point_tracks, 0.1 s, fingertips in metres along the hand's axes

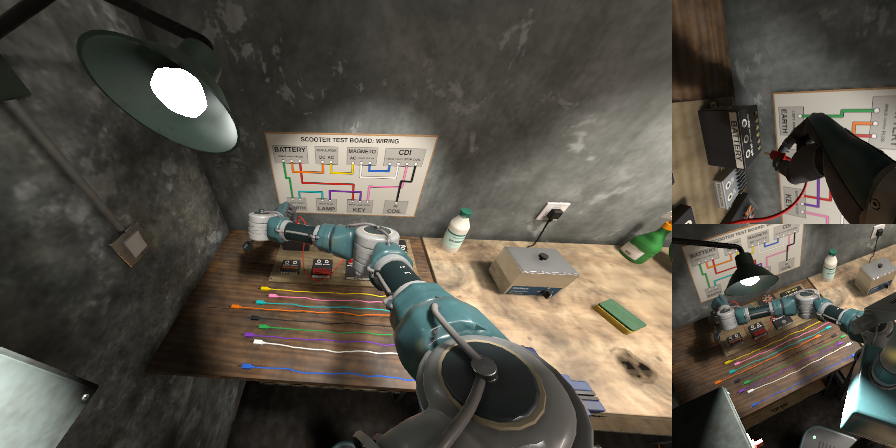R -148 -3 832, 59 27 77, -45 -68 58, 0, tips 17 36 124, 16 58 125, 7 45 62, -10 44 55, -22 42 50. Base. Camera 718, 0 -75 -66
0: (268.9, 212.3, 0.740)
1: (296.0, 224.0, 0.826)
2: (294.2, 220.3, 0.838)
3 thumb: (0.017, 0.036, 0.124)
4 index: (0.016, 0.058, 0.125)
5 middle: (0.007, 0.045, 0.062)
6 ring: (-0.010, 0.044, 0.055)
7 little: (-0.022, 0.042, 0.050)
base: (0.000, 0.000, 0.000)

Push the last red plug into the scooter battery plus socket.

0: (268.9, 212.3, 0.740)
1: (296.0, 224.0, 0.826)
2: (294.2, 220.4, 0.838)
3 thumb: (0.018, 0.050, 0.119)
4 index: (0.018, 0.044, 0.120)
5 middle: (0.006, 0.045, 0.062)
7 little: (-0.022, 0.041, 0.051)
